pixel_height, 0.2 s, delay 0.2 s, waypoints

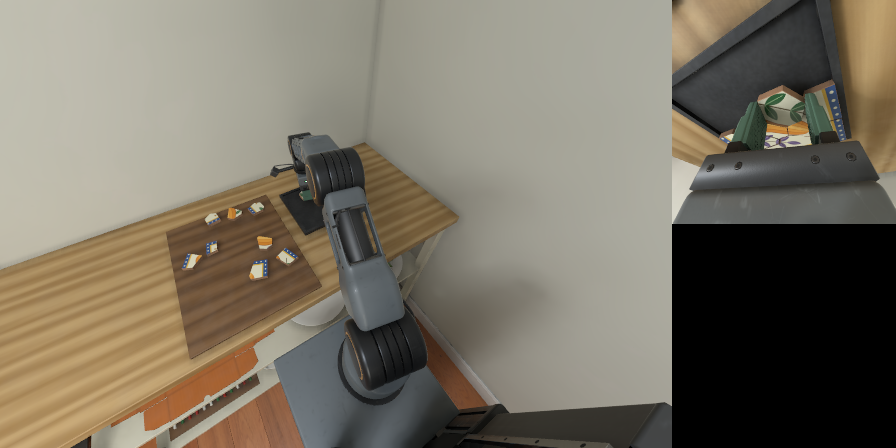R -107 595 659, 0 100 0, -27 0 96, 49. Base. Camera 646, 0 76 64, 100 0 0

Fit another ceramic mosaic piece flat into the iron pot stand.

R306193040500502500496 B500500500
